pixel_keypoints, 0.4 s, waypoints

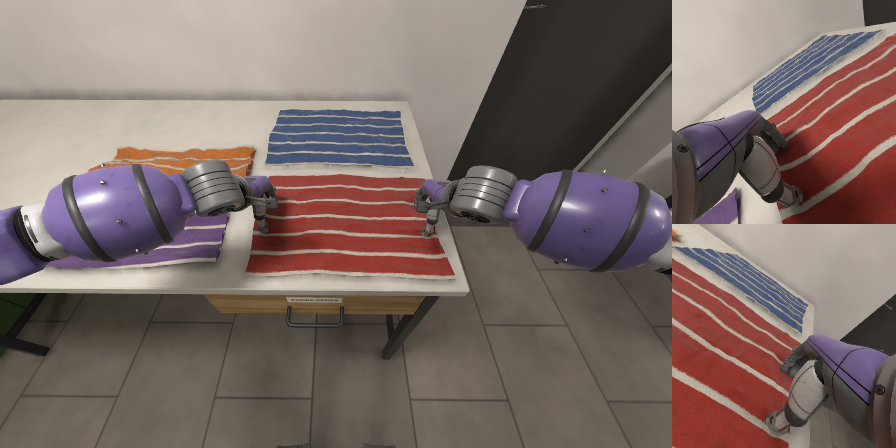R 200 -17 603, -4 57 82, 3 -82 58, 62, tips 15 5 124, 21 82 125, 4 83 125, -12 83 122. L -159 -25 609, 4 58 82, -3 82 -58, 62, tips 15 -5 124, 21 -83 126, 4 -82 126, -13 -83 121. Base. Head 0 52. Camera 1281, 0 -62 -79

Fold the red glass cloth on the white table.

R601435510587515499581470509t500498501i500502500m500501500r500502500 L419428511429508500436465510t500501500i500498500m500498500r500498500 E500501
